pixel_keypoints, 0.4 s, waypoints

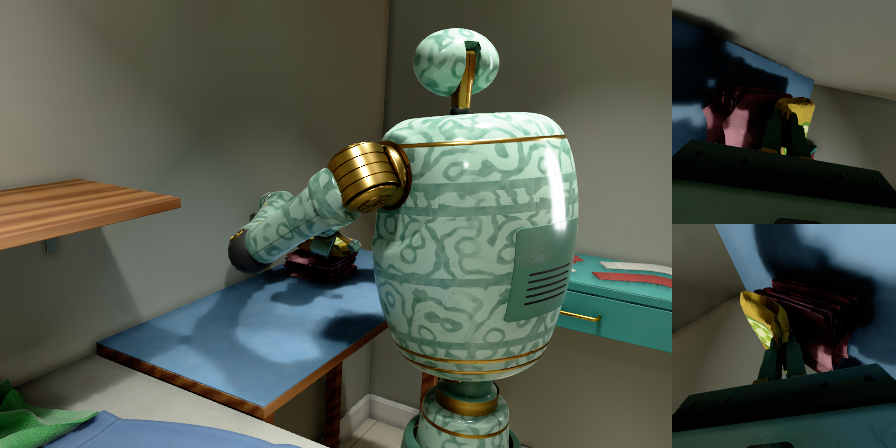R -18 58 1655, 5 35 93, -35 88 -32, 8. L -102 42 1708, 20 40 90, 34 -88 31, 8. Base. Camera 566, 4 -97 -25

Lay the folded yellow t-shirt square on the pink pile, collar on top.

R488515499492532499491542500 L449502499462522499459532500 B500500500
